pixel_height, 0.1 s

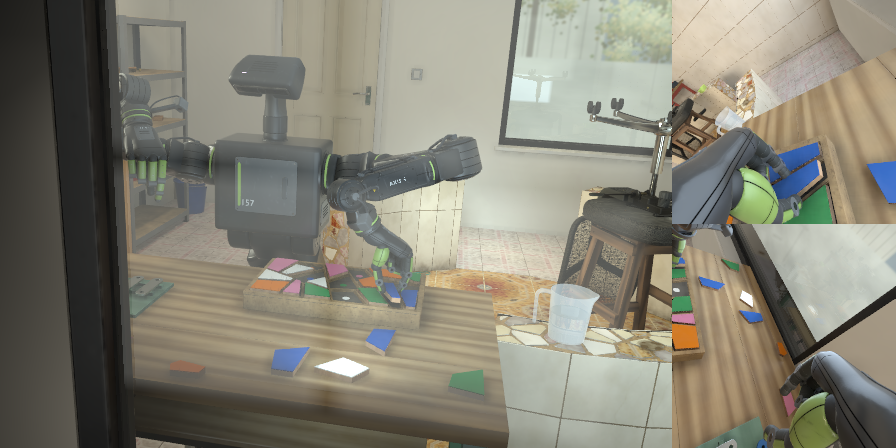R -359 315 1270, 0 100 0, 51 0 -86, 24, tips 16 20 125, 15 73 126, 7 43 74, -10 41 66, -22 39 59. L 142 492 1250, 1 100 1, -99 1 -15, 12, tips 16 -27 124, 15 -62 125, 7 -45 63, -10 -43 56, -22 -42 51. Base. Camera 559, 1 28 96, 100 -5 0

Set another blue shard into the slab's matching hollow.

R153191244500500500499t500500500i500499500m500500500r500500500l500500501 L393287064500498500488t501495499i501504499m500501502r500501502l501501502 B500500500
